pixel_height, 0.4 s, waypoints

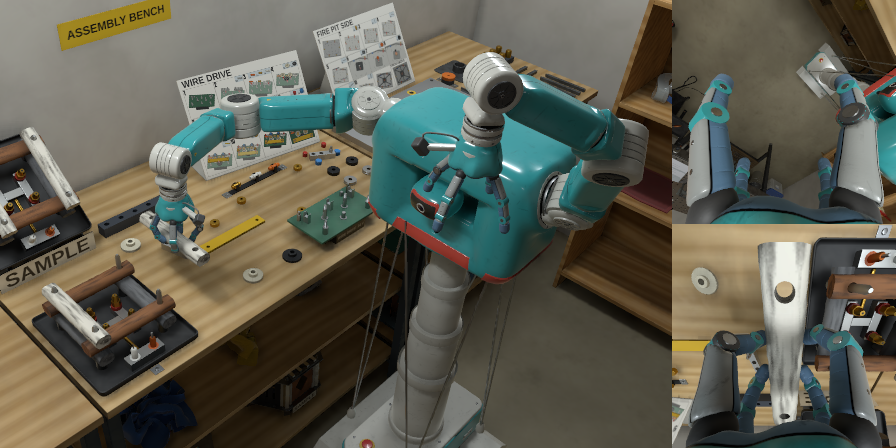R -298 1062 1270, 0 100 0, -100 0 -4, 48, tips 0 -30 122, 31 0 122, 0 31 122, -30 0 122. L 247 663 910, -1 100 0, -73 0 68, 126, tips 0 73 123, 73 0 123, 0 -73 123, -73 0 123. Base. Camera 1240, 4 62 79, 100 -6 0

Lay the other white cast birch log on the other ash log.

R176239179501501499485t500522491i470500486m500468486r529500487 L463206575501500499500 B587500496
